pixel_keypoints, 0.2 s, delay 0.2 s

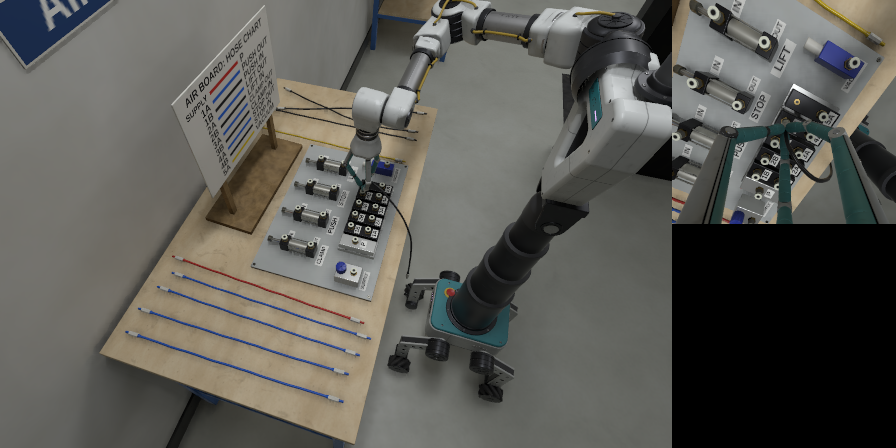R 80 -122 1166, 0 56 83, 94 28 -18, 3, tips 0 -5 198, 7 5 199, -8 6 199. Base. Camera 1841, -1 -56 -83

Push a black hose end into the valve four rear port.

R528398501518436503532442500t500488502i509504500m493503500 B500500500
